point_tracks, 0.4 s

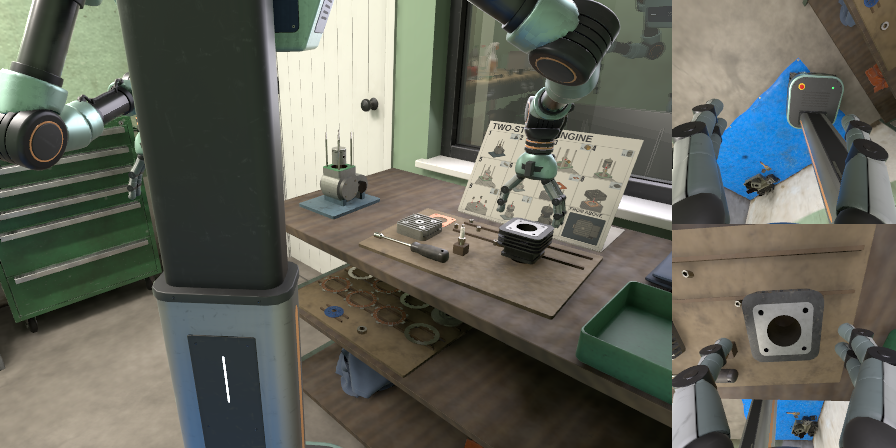R 457 -26 1067, 2 92 39, 72 26 -64, 118, tips 0 -68 146, 12 67 146, -12 67 146. L -403 -76 1057, 3 92 39, 100 1 -9, 126, tips 0 75 145, 12 -74 147, -12 -74 147. Base. Camera 540, -2 -92 -40
0: (535.5, 162.8, 1.020)
1: (500.0, 205.3, 1.111)
2: (558.2, 219.3, 1.023)
3: (0.000, -0.068, 0.146)
4: (0.012, 0.067, 0.146)
5: (-0.012, 0.067, 0.146)
10: (153.7, 140.0, 1.010)
11: (193.4, 190.7, 1.051)
12: (133.5, 190.6, 1.064)
13: (0.000, 0.075, 0.145)
14: (0.012, -0.074, 0.147)
15: (-0.012, -0.074, 0.147)
base: (0.000, 0.000, 0.000)

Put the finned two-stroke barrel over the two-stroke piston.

0: (534.4, 166.2, 1.023)
1: (499.0, 208.3, 1.114)
2: (556.8, 222.6, 1.026)
10: (153.9, 139.8, 1.009)
11: (193.6, 190.5, 1.050)
12: (133.7, 190.5, 1.063)
